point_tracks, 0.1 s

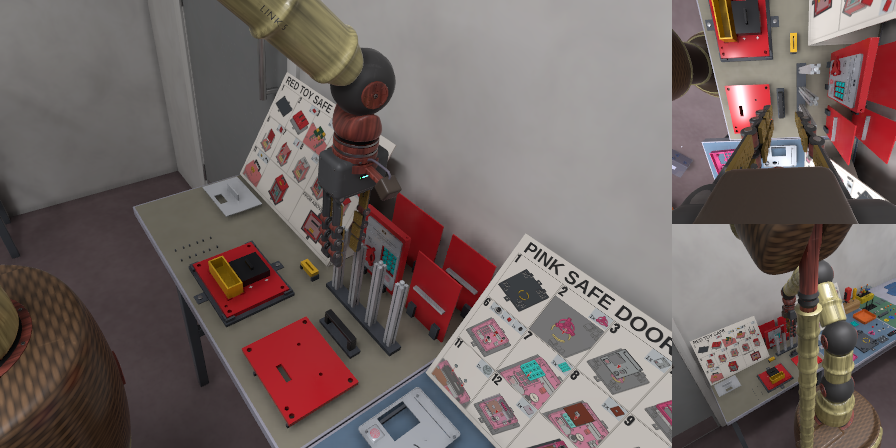R 14 34 752, -7 76 64, 81 -33 48, 36. Base. Camera 1514, 7 -77 -63
0: (350.0, 183.8, 0.676)
1: (329.3, 249.7, 0.739)
2: (356.7, 237.7, 0.766)
base: (0.000, 0.000, 0.000)

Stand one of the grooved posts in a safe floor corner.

0: (386.2, 193.0, 0.656)
1: (361.6, 259.7, 0.720)
2: (388.7, 247.3, 0.746)
